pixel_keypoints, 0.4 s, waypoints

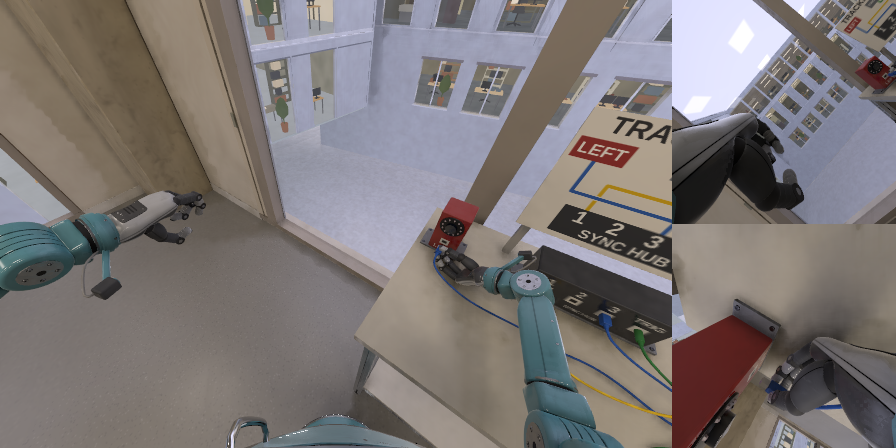R 306 83 688, -61 -62 49, -6 65 76, 9, tips 16 33 125, 25 57 126, 7 57 126. L -291 -4 494, 24 20 95, -50 87 -5, 16, tips 17 -25 107, 17 -68 108, 6 -43 74. Base. Head 0 46. Camera 605, 0 -70 -72

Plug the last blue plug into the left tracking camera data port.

R643582517606536517604541508t502518494i498491497m499490496 L302473500355509500366482500t500500500i500500500m500500499 B500500500
